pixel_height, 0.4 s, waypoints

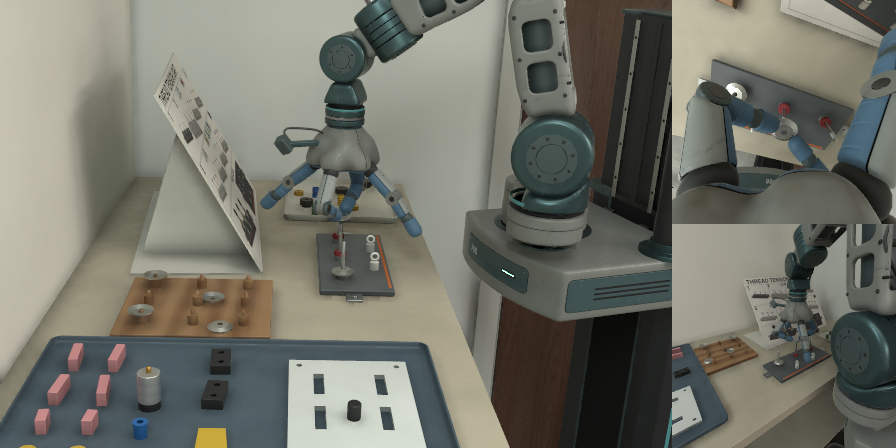R 24 438 1301, 0 100 0, 39 0 92, 22, tips 0 -20 128, 127 0 135, 0 21 128, -121 0 140. Base. Camera 504, 1 32 95, 100 -4 0

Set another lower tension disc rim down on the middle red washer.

R339227062500500500485t500505496i501500499m500493494r500500500 B500500500
